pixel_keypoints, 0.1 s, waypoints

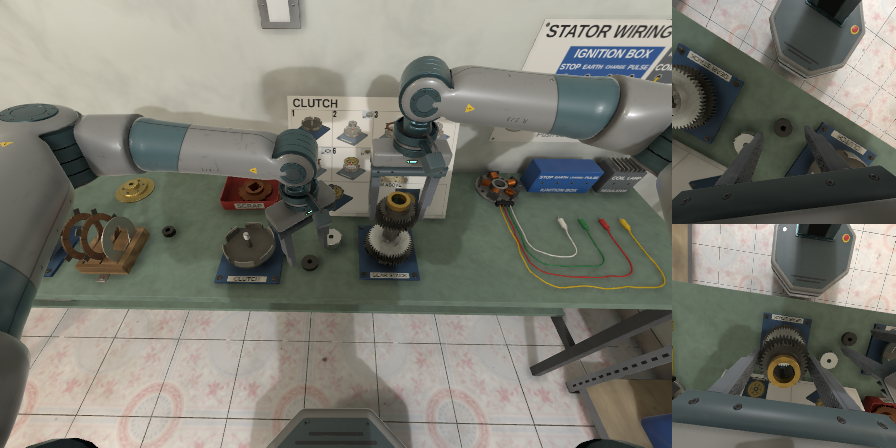R 127 -24 608, 0 64 77, -100 -2 1, 89. L -64 61 656, 0 64 77, -78 48 -40, 74. Base. Head 0 50. Camera 1362, 0 -64 -77

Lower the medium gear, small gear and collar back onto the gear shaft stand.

R569419510581485509535484509 L466486500454555500487523500 B500500500 E500499
